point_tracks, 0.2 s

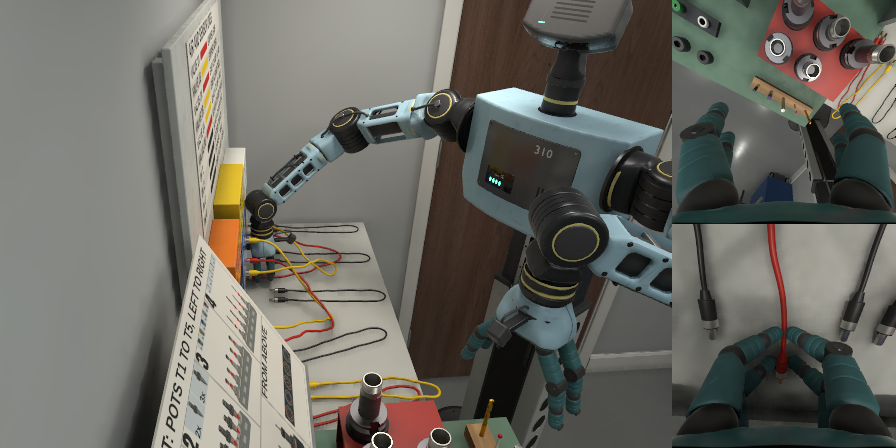R -203 143 1408, -4 86 50, 21 50 -84, 2, tips 19 -9 132, 19 10 132, -19 12 131, -19 -17 131. L 232 194 638, -5 87 50, -60 -42 68, 112, tips 19 66 131, 19 -66 131, -19 -66 131, -19 66 131. Base. Camera 1646, 5 -87 -49
0: (261.2, 237.6, 1.348)
1: (262.5, 271.5, 1.418)
2: (263.2, 276.2, 1.399)
3: (0.019, -0.009, 0.132)
4: (0.019, 0.010, 0.132)
5: (-0.019, 0.012, 0.131)
6: (-0.019, -0.017, 0.131)
10: (541.1, 300.7, 0.579)
11: (476.3, 344.7, 0.683)
12: (564.1, 410.2, 0.594)
13: (0.019, 0.066, 0.131)
14: (0.019, -0.066, 0.131)
15: (-0.019, -0.066, 0.131)
16: (-0.019, 0.066, 0.131)
base: (0.000, 0.000, 0.000)

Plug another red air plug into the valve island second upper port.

0: (266.5, 235.2, 1.347)
1: (267.9, 269.7, 1.415)
2: (268.6, 273.8, 1.398)
3: (0.019, -0.002, 0.131)
4: (0.019, 0.003, 0.131)
5: (-0.019, 0.010, 0.131)
6: (-0.019, -0.016, 0.131)
10: (540.6, 300.5, 0.579)
11: (475.9, 344.5, 0.683)
12: (563.7, 410.0, 0.594)
